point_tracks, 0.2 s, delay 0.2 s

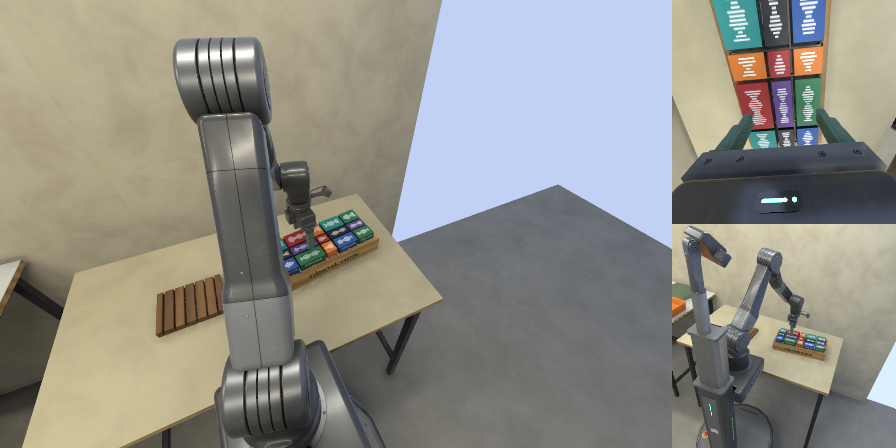R -105 35 863, 0 72 69, 51 60 -62, 92. Base. Camera 769, 0 -72 -70
0: (299.0, 205.2, 0.779)
1: (295.1, 223.4, 0.897)
2: (310.3, 245.0, 0.828)
base: (0.000, 0.000, 0.000)

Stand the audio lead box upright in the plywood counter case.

0: (295.4, 177.5, 0.712)
1: (290.5, 199.6, 0.835)
2: (309.4, 224.5, 0.755)
